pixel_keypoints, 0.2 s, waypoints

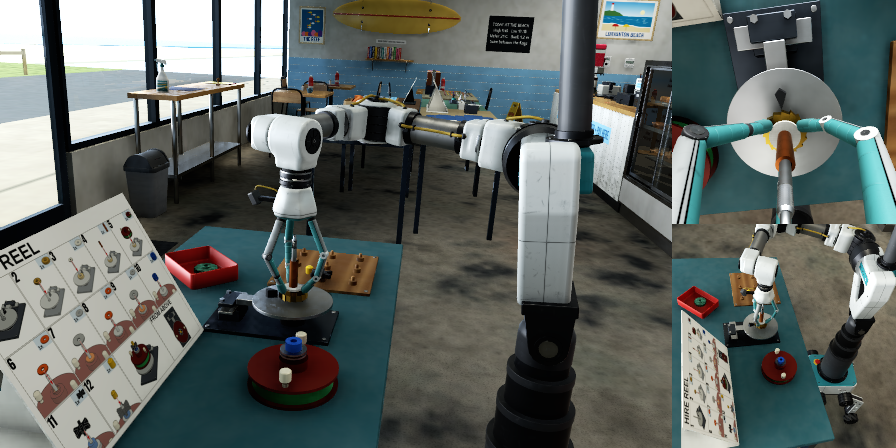R -86 121 1138, -5 95 29, 71 -17 68, 33, tips 0 -22 199, 19 12 199, -21 12 199. Base. Camera 540, 5 -95 -29

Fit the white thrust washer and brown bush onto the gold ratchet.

R458504500444595499467584502t500498500i502501500m499501500 B500500500
